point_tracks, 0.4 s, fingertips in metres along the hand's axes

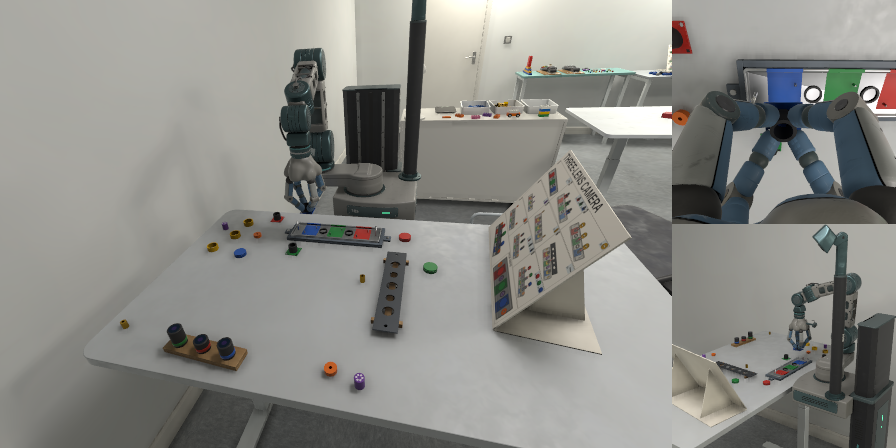R -90 -61 1002, 7 85 52, 53 41 -75, 19, tips 0 -20 155, 19 0 155, 0 18 155, -19 0 155. Base. Camera 568, -7 -85 -52
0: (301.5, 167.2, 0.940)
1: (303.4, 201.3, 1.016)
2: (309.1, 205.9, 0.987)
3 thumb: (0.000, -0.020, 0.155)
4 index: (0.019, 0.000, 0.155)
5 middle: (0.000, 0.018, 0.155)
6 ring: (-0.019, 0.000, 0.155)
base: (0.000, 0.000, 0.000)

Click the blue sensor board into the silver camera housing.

0: (302.5, 174.1, 0.950)
1: (305.3, 208.2, 1.021)
2: (308.8, 211.1, 1.003)
3 thumb: (0.000, -0.005, 0.147)
4 index: (-0.007, -0.003, 0.139)
5 middle: (-0.002, -0.004, 0.142)
6 ring: (0.008, -0.003, 0.138)
